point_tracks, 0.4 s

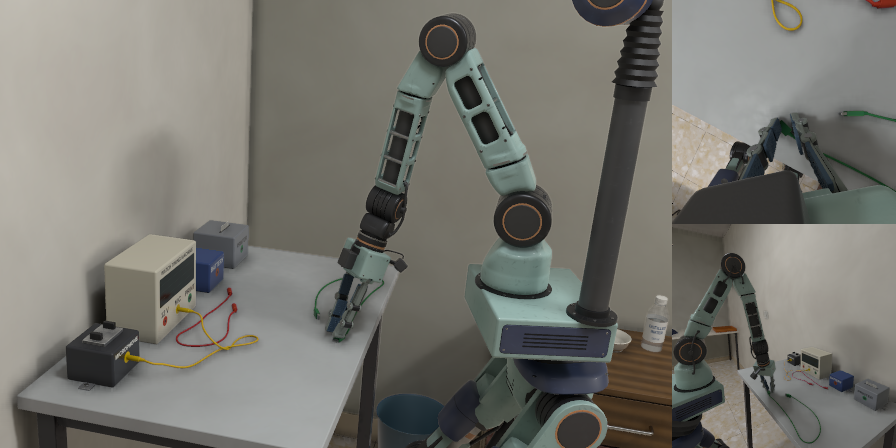R 4 216 1584, -36 92 14, -46 -30 84, 26. Base. Camera 727, 6 -95 -31
0: (357.5, 273.2, 1.568)
1: (341.9, 329.7, 1.565)
2: (332.0, 320.7, 1.603)
base: (0.000, 0.000, 0.000)

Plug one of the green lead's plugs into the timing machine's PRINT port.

0: (354.9, 264.6, 1.571)
1: (338.6, 320.3, 1.569)
2: (330.7, 313.6, 1.600)
